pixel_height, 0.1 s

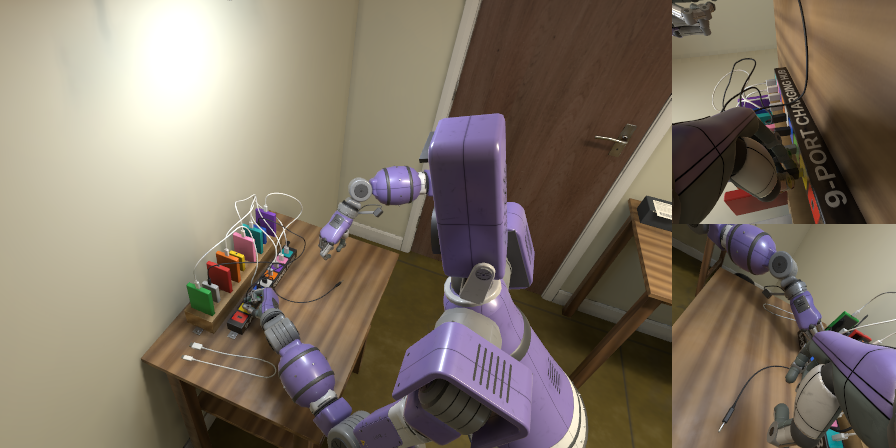R 67 929 902, -3 100 -2, -68 -3 -74, 17, tips 16 25 107, 17 69 108, 6 44 74, -10 40 66. L -173 992 747, -81 48 34, -34 10 -94, 1, tips 13 -38 123, 23 -54 125, 6 -55 125, -11 -43 56. Base. Camera 1049, 5 66 75, 100 -8 0

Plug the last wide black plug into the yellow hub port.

R332254119500500500499t500499500i500500500m500500499r500500499 L247306044499500499499t508459475i495524487m499521488r500500500 B500500500
